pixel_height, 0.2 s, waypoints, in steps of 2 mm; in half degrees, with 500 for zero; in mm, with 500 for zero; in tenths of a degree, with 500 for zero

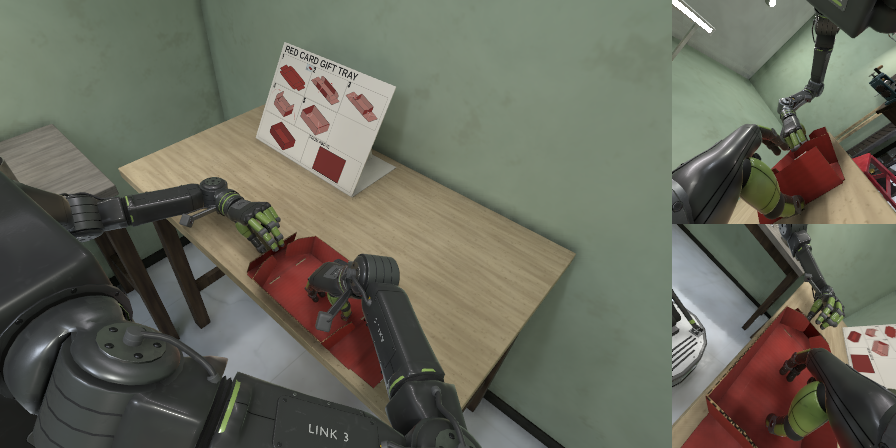R -10 701 494, 9 99 11, -74 -1 68, 57, tips 15 12 124, 24 85 125, 6 82 125, -10 40 66, -22 39 60. L -145 672 625, 61 58 -54, -42 81 40, 67, tips 15 -5 124, 23 -87 125, 6 -87 125, -10 -40 66, -21 -39 59. Base. Camera 1538, 0 69 72, 100 0 0

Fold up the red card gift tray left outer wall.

R330308412497500498506t500500500i502511500m500500500r500500500l500500500 L273248438499500501501t500500500i500500500m500500500r500500500l500500500 B500500499
